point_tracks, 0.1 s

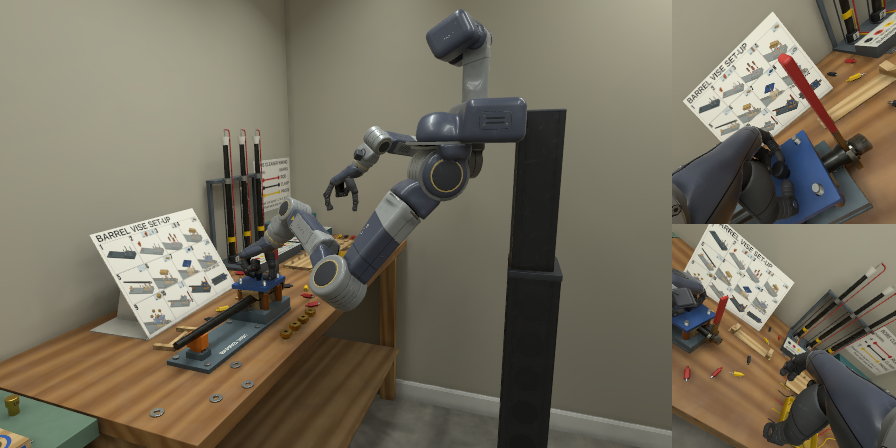R 20 -56 1415, 2 98 20, -93 -6 37, 69, tips 15 5 125, 24 89 126, 6 89 126, -10 40 66, -21 39 59. L -217 156 1229, -5 97 22, 93 12 -34, 15, tips 17 -25 107, 18 -65 109, 6 -45 64, -10 -42 56, -22 -41 51. Base. Camera 501, -2 -98 -20
0: (340.6, 167.9, 1.390)
1: (354.3, 206.2, 1.398)
2: (328.4, 204.9, 1.431)
3: (0.015, 0.005, 0.125)
4: (0.024, 0.089, 0.126)
5: (0.006, 0.089, 0.126)
6: (-0.010, 0.040, 0.066)
7: (-0.021, 0.039, 0.059)
10: (257.6, 237.5, 1.203)
11: (262.5, 280.2, 1.224)
12: (251.6, 278.1, 1.235)
13: (0.017, -0.025, 0.107)
14: (0.018, -0.065, 0.109)
15: (0.006, -0.045, 0.064)
16: (-0.010, -0.042, 0.056)
17: (-0.022, -0.041, 0.051)
base: (0.000, 0.000, 0.000)

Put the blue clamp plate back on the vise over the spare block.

0: (340.7, 167.8, 1.390)
1: (354.4, 206.1, 1.398)
2: (328.5, 204.8, 1.431)
10: (257.3, 230.4, 1.196)
11: (264.4, 273.9, 1.214)
12: (249.4, 271.1, 1.231)
13: (0.016, -0.018, 0.106)
14: (0.016, -0.076, 0.107)
15: (0.006, -0.043, 0.071)
16: (-0.010, -0.040, 0.063)
17: (-0.022, -0.040, 0.055)
